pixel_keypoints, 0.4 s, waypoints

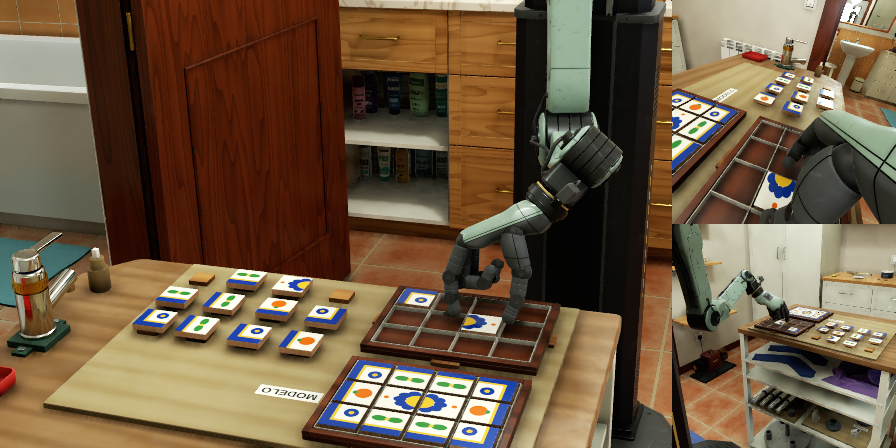R 207 119 1592, -12 99 2, -94 -12 33, 37, tips 19 17 149, 19 95 150, 8 53 88, -13 49 79. Camera 790, -5 -92 -39

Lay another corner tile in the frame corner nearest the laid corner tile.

R615480496626610495583600496t500499500i500500500m500500502r500500500
